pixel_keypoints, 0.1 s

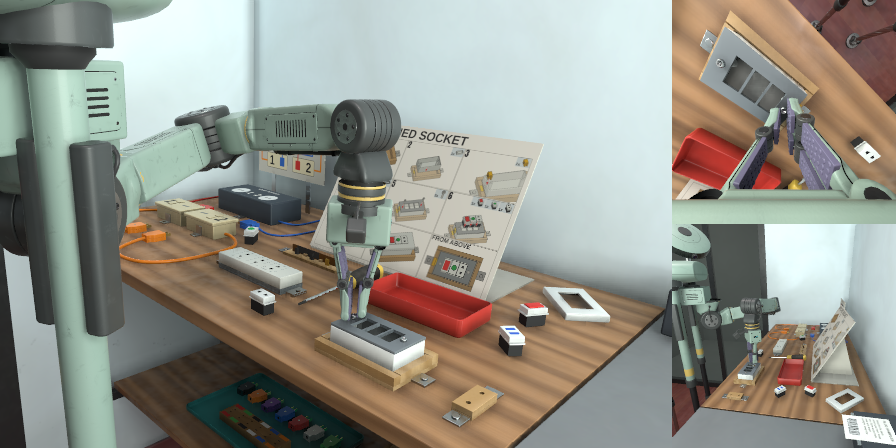R 26 111 809, -5 96 26, -99 -8 9, 8. Base. Camera 384, 4 -96 -27

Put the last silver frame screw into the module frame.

R525494499526621494513615506 B500500500
